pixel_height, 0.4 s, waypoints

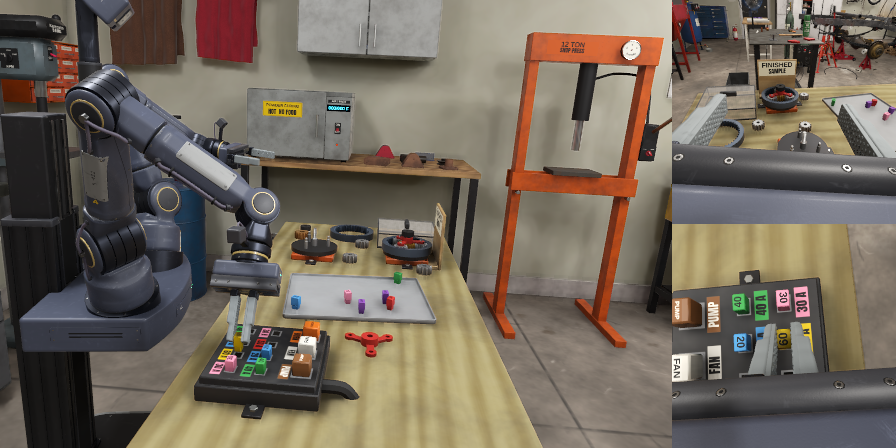R -141 395 773, -4 81 -59, -100 0 8, 13. L -209 207 1550, 97 7 -25, -25 6 -97, 110. Base. Camera 472, 1 25 97, 100 -5 0

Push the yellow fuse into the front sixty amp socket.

R237336074500500500487 L262157265
